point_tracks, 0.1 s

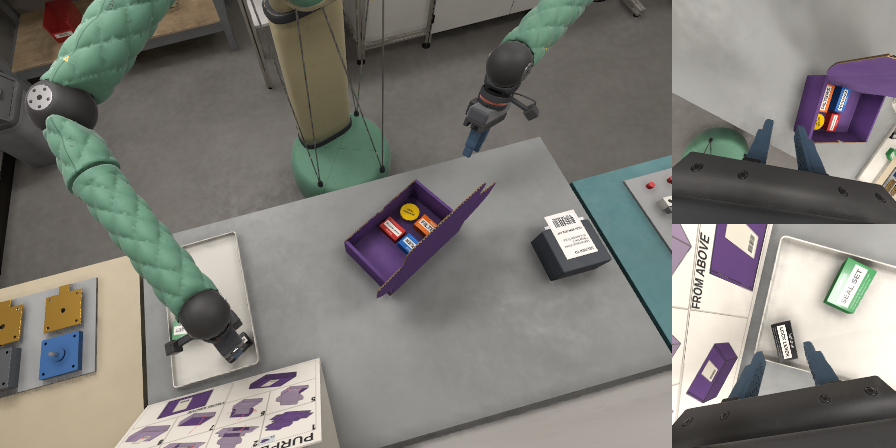R -244 270 854, -4 52 85, -69 -63 35, 54. L 336 -185 924, -11 70 71, -72 43 -54, 30. Base. Camera 1802, -8 -41 -91
0: (215.7, 326.8, 0.751)
1: (237.5, 353.8, 0.841)
2: (218.5, 329.7, 0.867)
10: (490.8, 102.8, 0.840)
11: (465.8, 151.3, 0.911)
12: (476.6, 144.6, 0.938)
base: (0.000, 0.000, 0.000)

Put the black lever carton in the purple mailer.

0: (214.8, 328.0, 0.750)
1: (236.2, 355.1, 0.840)
2: (217.4, 330.7, 0.866)
10: (490.8, 102.6, 0.840)
11: (465.8, 151.1, 0.911)
12: (476.6, 144.5, 0.938)
